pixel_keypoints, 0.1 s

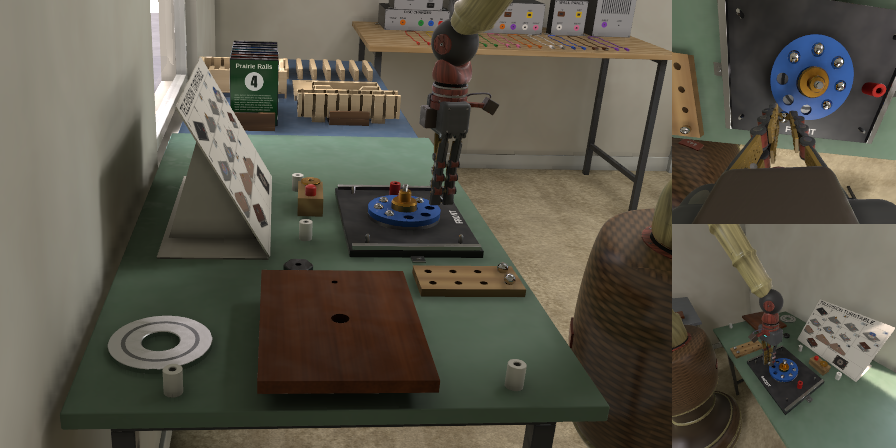R 193 -60 1459, -5 93 37, -24 -38 90, 17. Base. Camera 577, 4 -92 -38

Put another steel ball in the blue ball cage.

R601354523597448526592440521 B500500500
